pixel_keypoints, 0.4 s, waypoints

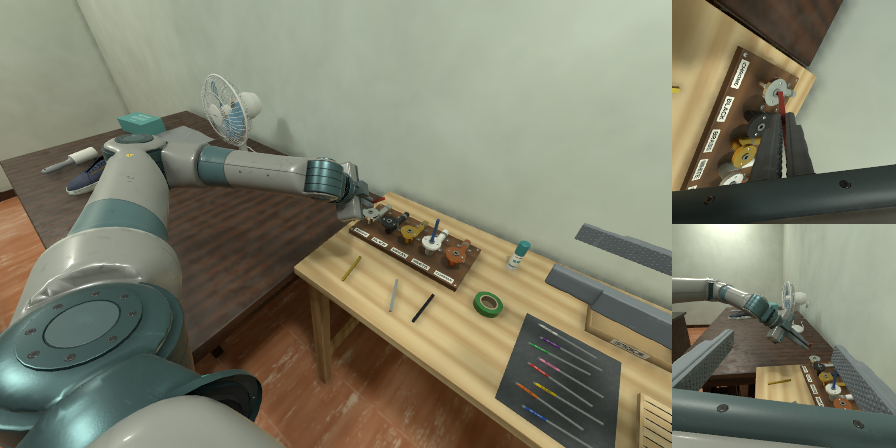R 301 37 349, -66 -43 61, 75 -33 58, 128. L 88 -58 767, 43 10 90, -10 -98 16, 6. Camera 601, 0 -76 -65

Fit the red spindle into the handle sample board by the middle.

R871632500 L510448529529453521533460518
